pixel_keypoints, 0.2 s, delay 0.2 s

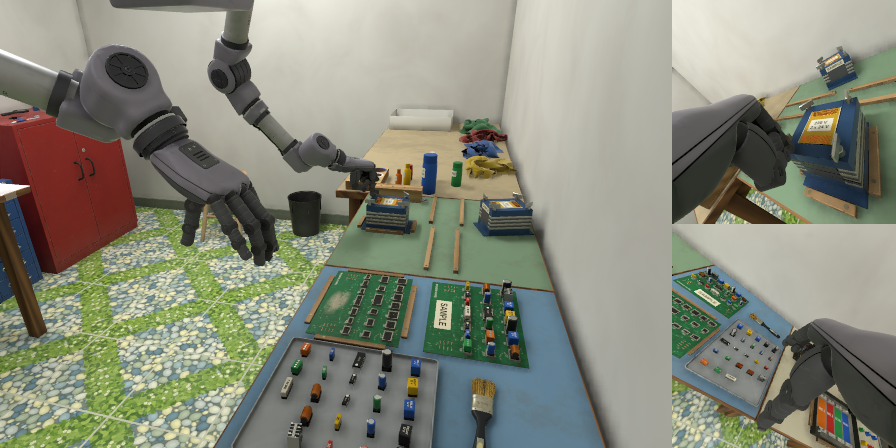R -141 24 573, 2 92 39, 96 9 -25, 96, tips 15 -12 123, 26 105 124, 5 106 125, -16 106 122, -40 102 103. L 107 -97 1335, 35 82 45, -84 49 -23, 0, tips 21 -43 80, 20 -45 124, 5 -44 74, -11 -40 66, -27 -37 59. Base. Camera 1316, -2 -92 -40

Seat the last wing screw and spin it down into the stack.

R380391501t500500500 L520396513530449513536445513t500500500i500496502m500500500r500500500l500500500
